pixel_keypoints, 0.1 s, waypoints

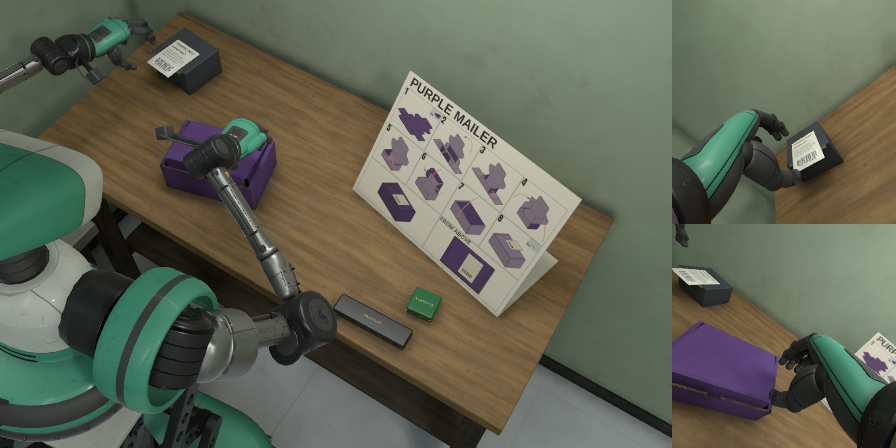R -191 -144 1459, 0 34 94, 43 -85 30, 41, tips 15 17 125, 21 73 126, 4 73 125, -12 73 122, -28 90 109. L -437 -385 1620, 34 15 93, -56 82 7, 56, tips 15 -11 124, 23 -82 125, 6 -82 125, -10 -40 66, -21 -39 60. Base. Camera 2103, 0 -54 -84

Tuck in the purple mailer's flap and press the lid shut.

R394348500399406500409373499t500505500i500495500m500496500r500496500 L272211500297263500313224500t500500500i500500500m500500500r500500500l501500500 B500500500
